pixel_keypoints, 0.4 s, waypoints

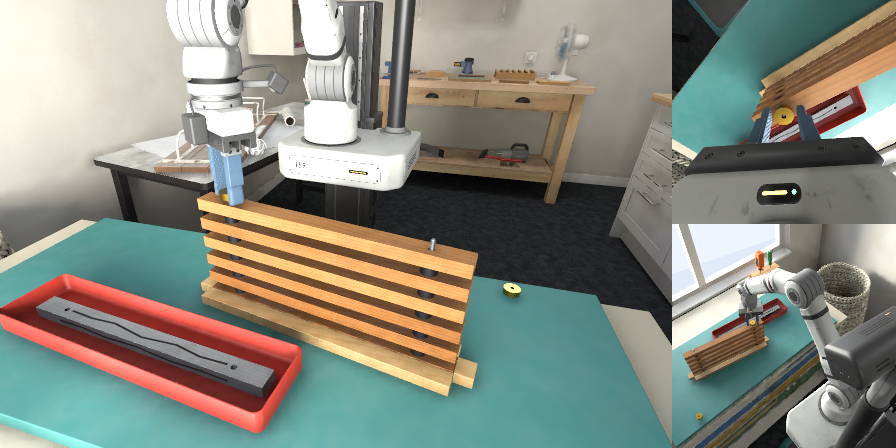R -156 -48 560, -1 89 46, 63 36 -69, 36. Base. Camera 429, 1 -89 -45

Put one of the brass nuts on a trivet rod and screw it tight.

R382323501390446481396453522
